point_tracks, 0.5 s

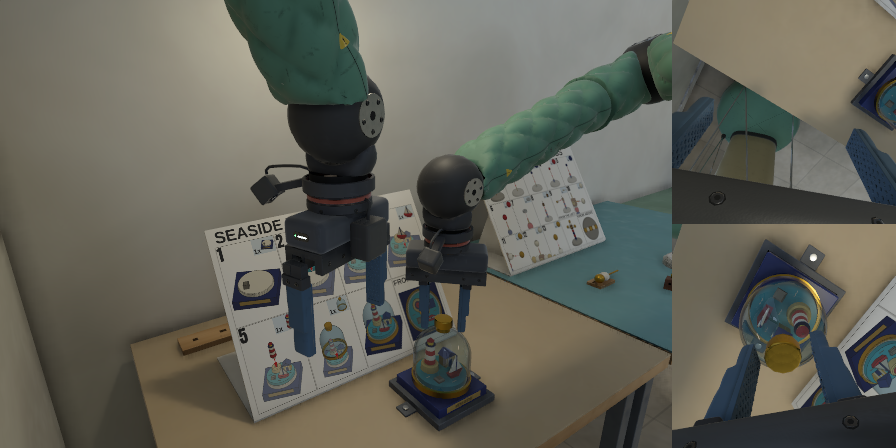R 162 146 663, 3 95 32, -97 -5 25, 43. L 8 97 465, 4 95 32, 63 -27 73, 110. Camera 490, -4 -95 -32
0: (445.7, 245.8, 0.625)
1: (463.5, 321.6, 0.655)
2: (421.1, 317.3, 0.671)
10: (338.5, 206.3, 0.427)
11: (376.5, 291.1, 0.512)
12: (300.6, 343.2, 0.417)

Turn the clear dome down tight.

0: (446.1, 245.8, 0.625)
1: (454.7, 320.4, 0.659)
2: (430.1, 318.3, 0.667)
10: (338.4, 206.1, 0.427)
11: (376.4, 291.0, 0.512)
12: (300.5, 343.1, 0.417)
